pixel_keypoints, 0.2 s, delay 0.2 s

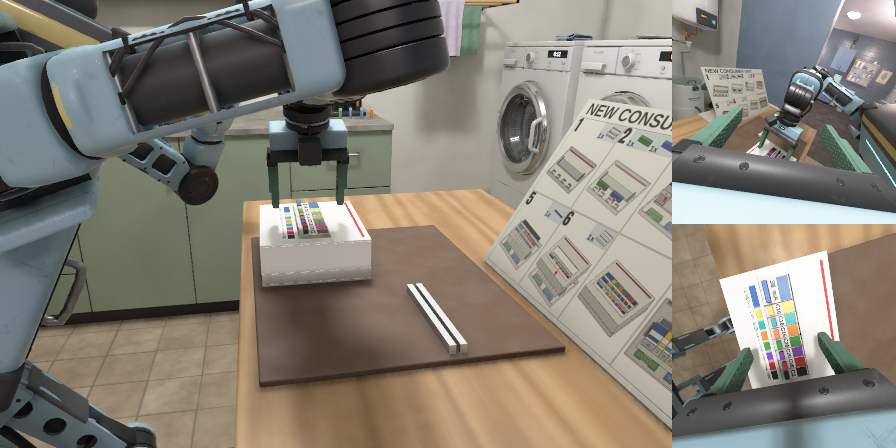R -44 -42 795, -2 84 54, 99 -6 13, 90. L -118 -299 855, 58 33 -74, -81 13 -58, 110. Base. Camera 344, -1 -94 -33

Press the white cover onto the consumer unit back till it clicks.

R447299422411421427486417428 L400230500 B500500500
